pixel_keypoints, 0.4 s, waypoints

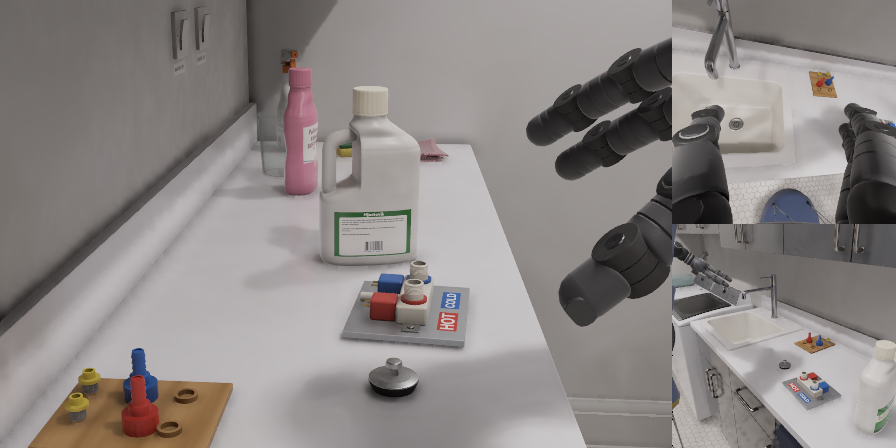R 134 -14 451, -72 55 42, 17 -45 88, 152, tips 0 -92 177, 15 90 178, -15 90 178. Base. Camera 469, 0 -96 -29

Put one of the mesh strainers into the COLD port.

R891552571743867576720600555
